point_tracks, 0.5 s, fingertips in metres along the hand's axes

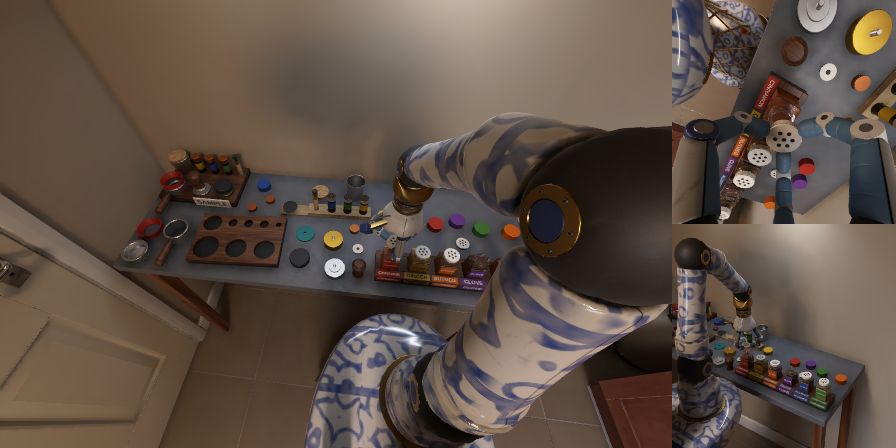R 144 48 668, 0 58 81, 12 -81 58, 33, tips 0 -25 131, 21 12 131, -21 12 131. Base. Camera 1519, 0 -58 -81
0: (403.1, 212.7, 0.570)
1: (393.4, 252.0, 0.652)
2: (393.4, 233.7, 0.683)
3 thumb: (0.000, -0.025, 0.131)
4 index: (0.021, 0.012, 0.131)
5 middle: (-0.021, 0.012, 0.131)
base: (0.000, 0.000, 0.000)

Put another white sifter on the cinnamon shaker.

0: (402.4, 214.9, 0.576)
1: (392.9, 250.9, 0.663)
2: (392.9, 237.8, 0.685)
3 thumb: (0.000, -0.022, 0.130)
4 index: (0.016, 0.008, 0.129)
5 middle: (-0.015, 0.010, 0.129)
